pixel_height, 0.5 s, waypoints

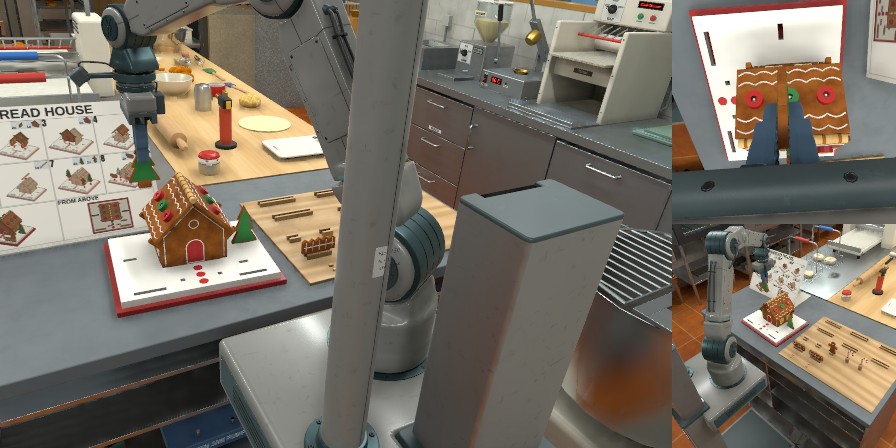R -332 359 920, 0 100 -1, -46 1 89, 7. Base. Camera 603, 4 46 89, 100 -8 0

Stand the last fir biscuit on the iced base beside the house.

R116203148501501501493 B500500500
